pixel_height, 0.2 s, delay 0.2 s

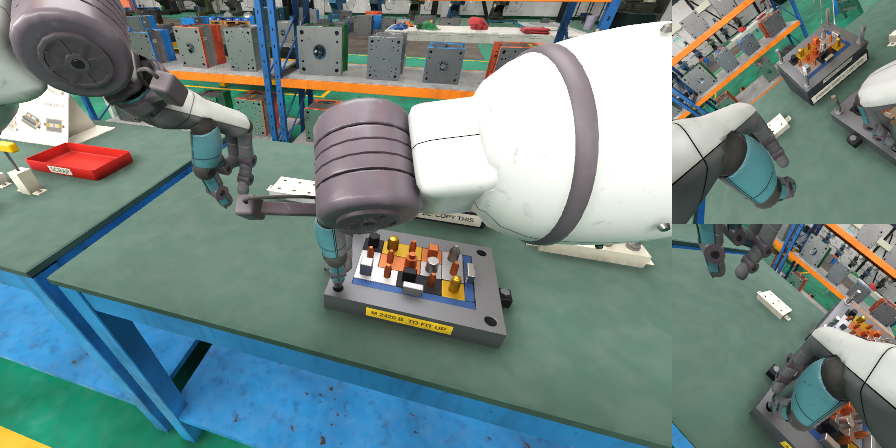R 3 337 336, 0 100 0, 2 0 100, 3, tips 21 42 153, 34 67 155, 9 65 154. L -162 253 417, 0 100 0, -44 0 -90, 6, tips 21 -39 153, 23 -78 155, 9 -54 92. Base. Camera 424, 0 61 79, 100 0 0

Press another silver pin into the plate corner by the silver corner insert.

R337265084501500499497t502512496i498492497m500496498 L232189170500500500499t500501500i500501500m499500500 B500500500
